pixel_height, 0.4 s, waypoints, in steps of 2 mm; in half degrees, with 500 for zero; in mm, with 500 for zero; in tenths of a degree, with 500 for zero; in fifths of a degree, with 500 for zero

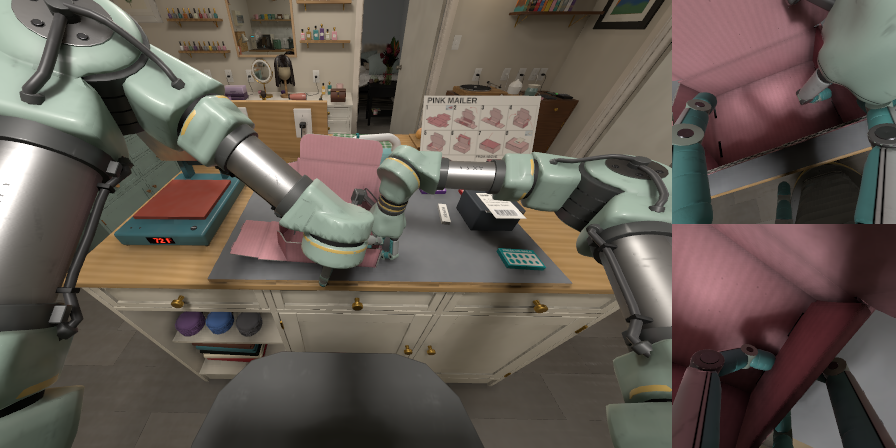R 103 435 398, -9 99 9, 100 9 2, 7, tips 0 -19 131, -2 2 132, -13 5 131. L 7 371 349, 2 78 63, 99 -9 7, 142, tips 0 91 141, 75 -44 144, -75 -43 144. Base. Head 1 41. Camera 1310, 0 66 75, 100 0 0

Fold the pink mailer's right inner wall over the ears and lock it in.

R374248437501501499493t500506497i492492492m509497495 L337251459499500501500t500496502i500500500m500500499 B500500500
